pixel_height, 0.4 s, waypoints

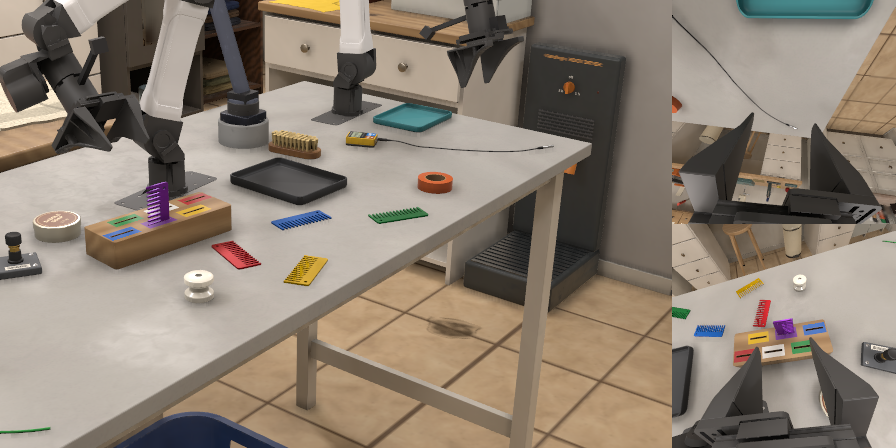R -303 472 1448, 55 62 -55, -69 -3 -73, 64. L 295 511 2017, 22 94 -28, 71 4 70, 75. Camera 626, 1 38 92, 100 -3 0

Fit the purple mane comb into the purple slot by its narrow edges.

done
